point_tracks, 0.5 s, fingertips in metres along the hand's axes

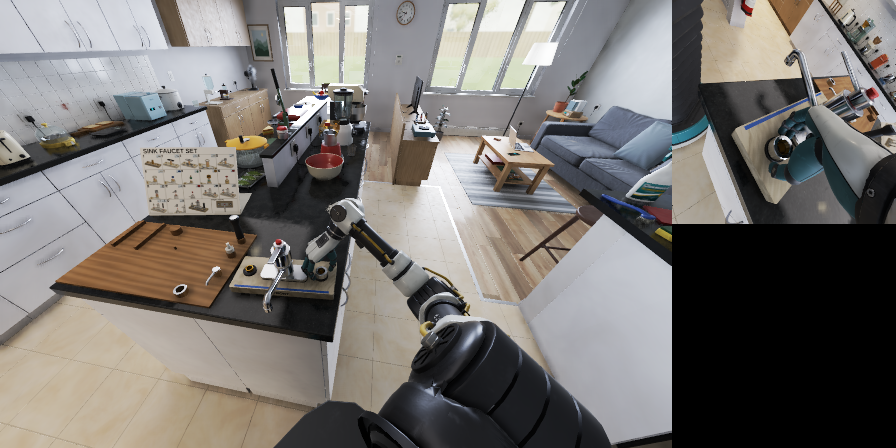R -46 152 718, 0 77 63, -90 28 -33, 47, tips 15 16 124, 24 77 125, 6 78 126, -10 40 66, -21 40 59. Base. Head -42 38. Camera 624, 0 -78 -63
0: (318.9, 243.7, 0.642)
1: (330.2, 266.9, 0.730)
2: (311.0, 274.1, 0.707)
3 thumb: (0.015, 0.016, 0.124)
4 index: (0.024, 0.077, 0.125)
5 middle: (0.006, 0.078, 0.126)
6 ring: (-0.010, 0.040, 0.066)
7 little: (-0.021, 0.040, 0.059)
base: (0.000, 0.000, 0.000)
head: (-0.733, 0.671)

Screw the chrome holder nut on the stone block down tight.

0: (318.7, 243.6, 0.643)
1: (328.1, 265.2, 0.735)
2: (312.3, 276.5, 0.700)
3 thumb: (0.015, 0.015, 0.124)
7 little: (-0.021, 0.040, 0.058)
